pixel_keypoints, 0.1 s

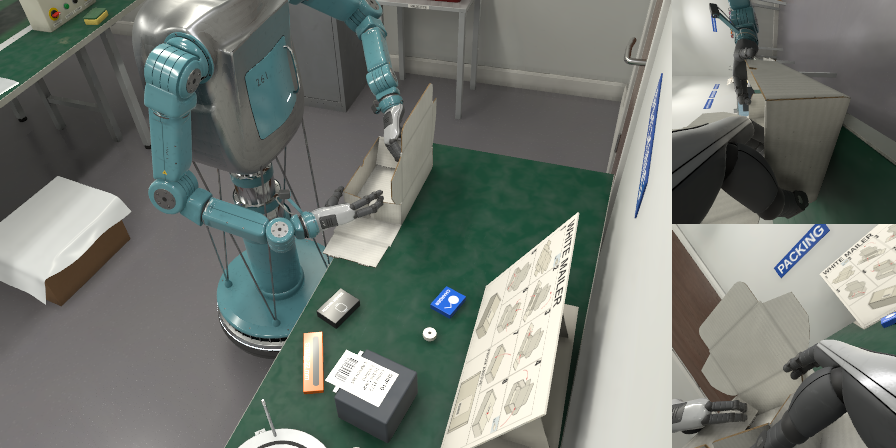R 57 -76 1525, 54 -55 63, 81 16 -56, 96, tips 15 -10 124, 21 103 125, 4 103 126. L 208 -179 1651, 70 67 23, 42 -66 63, 40, tips 15 -19 124, 22 -74 126, 4 -74 125. Base. Camera 1880, -10 -71 -69

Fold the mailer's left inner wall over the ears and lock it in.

R496493500504449500543459501t500500500i500500501m497503500 L546351501581390500574408503t500500500i501503499m500500500 B500500500
